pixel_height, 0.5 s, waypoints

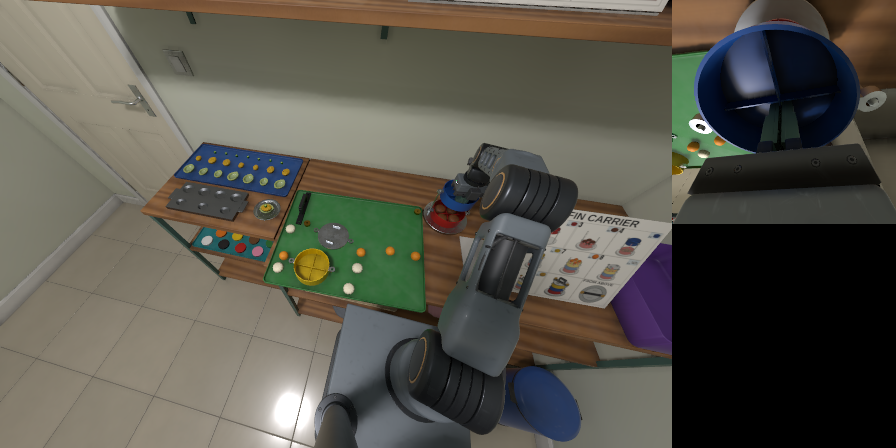R 441 608 519, 1 100 1, 99 -1 -10, 1. Base. Head 14 55. Camera 744, 0 82 57, 100 0 0

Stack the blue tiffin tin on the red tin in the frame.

R455205106500500500499 B500500500
